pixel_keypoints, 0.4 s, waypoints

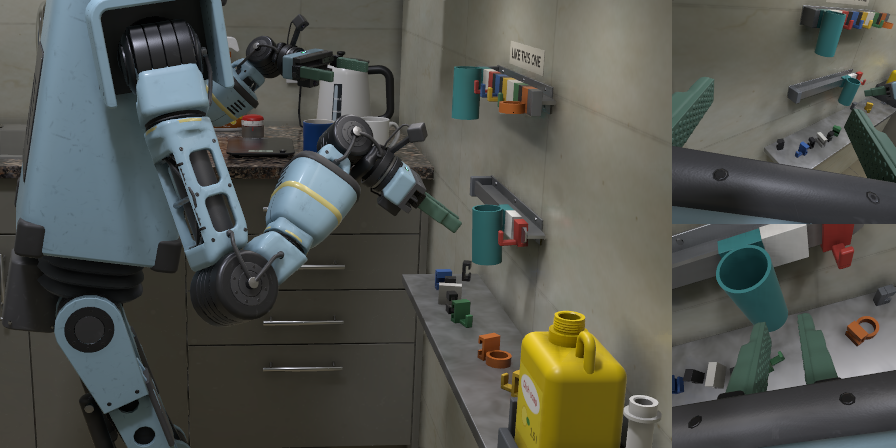R 181 -5 1534, 80 57 16, 2 25 -97, 24. L 19 -309 1975, 81 23 -55, -59 28 -76, 110. Base. Camera 572, 2 -97 -25

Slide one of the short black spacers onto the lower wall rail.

R527473600582529592582539594 L462259500 B500500500
